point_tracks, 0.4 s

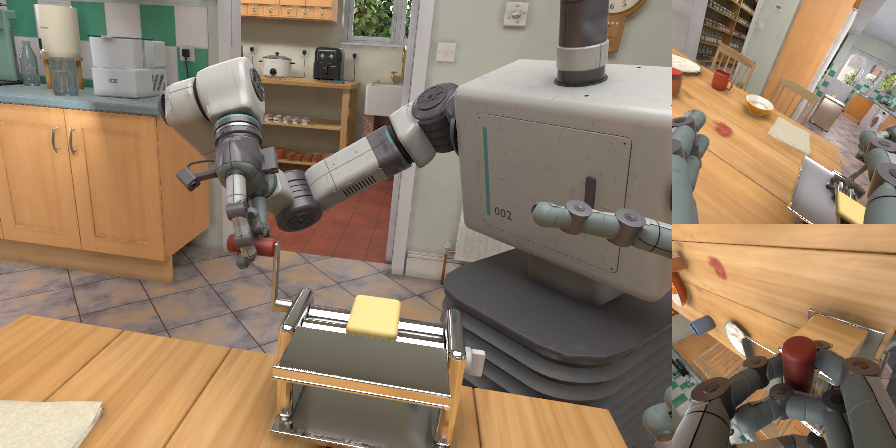R -101 34 559, 16 91 -38, 11 36 93, 0, tips 0 -2 139, 12 8 145, -12 -20 100. L 168 44 295, -99 5 -11, -11 -68 73, 126, tips 0 75 145, 12 -74 147, -12 -74 147. Camera 1168, 6 -94 -34
0: (239.8, 163.5, 0.604)
1: (246.4, 249.5, 0.549)
2: (251.1, 254.8, 0.568)
3: (0.000, -0.002, 0.139)
4: (0.012, 0.008, 0.145)
5: (-0.012, -0.020, 0.100)
10: (780.2, 281.3, 0.308)
11: (554.1, 215.6, 0.349)
12: (683.0, 407.0, 0.242)
13: (0.000, 0.075, 0.145)
14: (0.012, -0.074, 0.147)
15: (-0.012, -0.074, 0.147)

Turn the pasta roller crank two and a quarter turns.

0: (254.0, 183.2, 0.667)
1: (262.6, 264.1, 0.620)
2: (266.5, 267.4, 0.639)
3: (0.000, -0.001, 0.138)
4: (0.012, 0.004, 0.146)
5: (-0.012, -0.023, 0.095)
10: (779.7, 280.7, 0.309)
11: (554.1, 215.1, 0.349)
12: (682.7, 405.6, 0.243)
